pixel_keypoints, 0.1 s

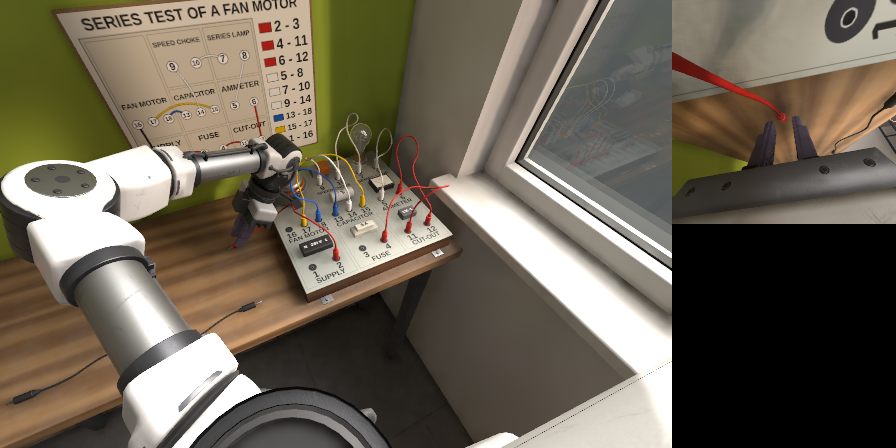R -225 29 700, -52 76 40, 48 64 -60, 24. Base. Camera 567, 0 -68 -74

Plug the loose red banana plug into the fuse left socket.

R426464518401514514406533515 B500500500
